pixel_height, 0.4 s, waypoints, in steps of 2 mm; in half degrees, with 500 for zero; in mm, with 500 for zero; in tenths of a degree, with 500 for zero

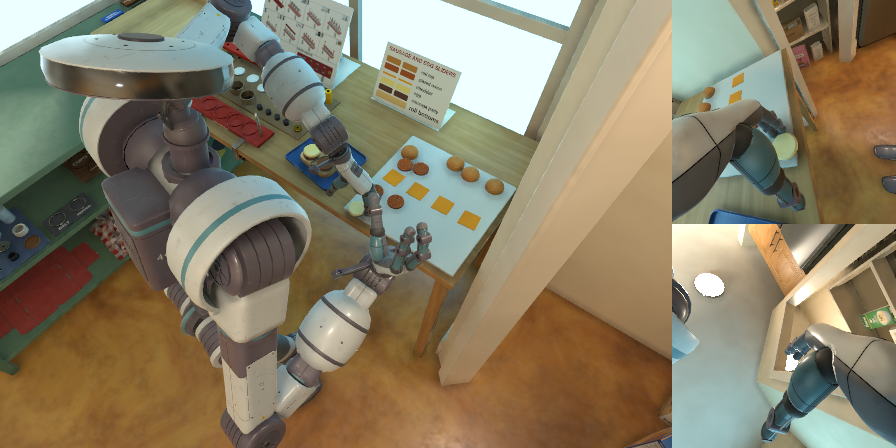R 74 689 471, -3 -91 42, 44 -39 -81, 119, tips 21 -14 152, 30 130 154, 6 130 154. L -11 1109 823, -22 97 8, -90 -23 36, 110, tips 21 7 153, 34 -123 155, 9 -123 155. Base. Camera 1998, -4 83 55, 100 5 0

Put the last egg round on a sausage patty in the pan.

R392216655500500500500t500500500i500500500m500500500 L338196445500501501499t500499500i500500500 B500500500
